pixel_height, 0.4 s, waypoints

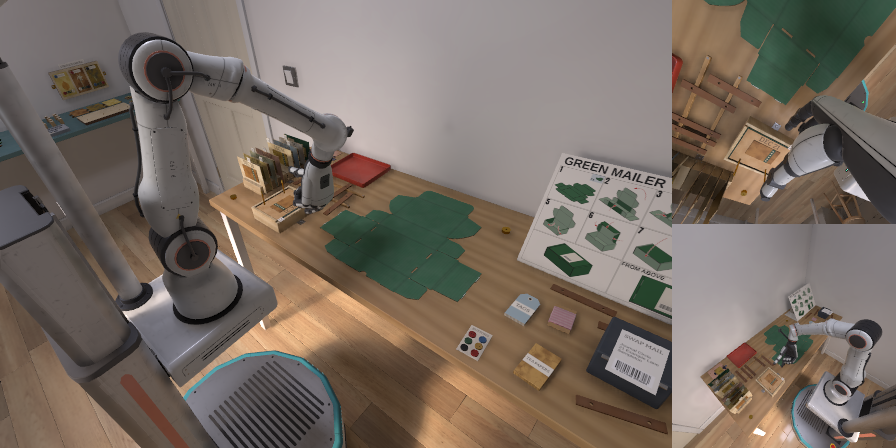R -173 611 995, -64 45 62, 25 89 -39, 80, tips 21 -3 177, 22 136 178, 9 62 105, -14 58 93, -30 55 85. Base. Camera 749, -6 60 80, 99 10 0

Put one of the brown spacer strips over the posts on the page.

R309184130480497477486t500508500i500482500m500500500r500500500l500501499 B500500500
